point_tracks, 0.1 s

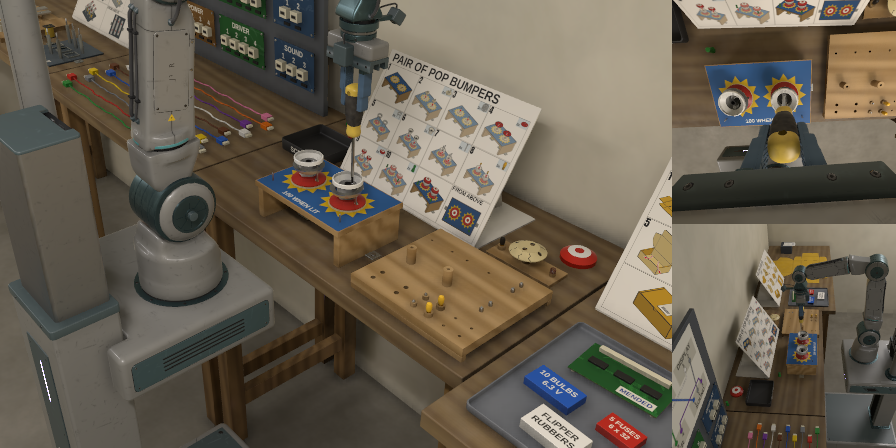R 34 -224 1406, -4 85 52, 68 41 -61, 31. Base. Camera 821, 1 -85 -53
0: (357.3, 35.4, 1.343)
1: (343.9, 95.7, 1.421)
2: (363.3, 104.3, 1.390)
base: (0.000, 0.000, 0.000)

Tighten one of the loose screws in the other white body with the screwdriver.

0: (357.3, 37.3, 1.341)
1: (350.3, 96.6, 1.423)
2: (355.9, 105.8, 1.389)
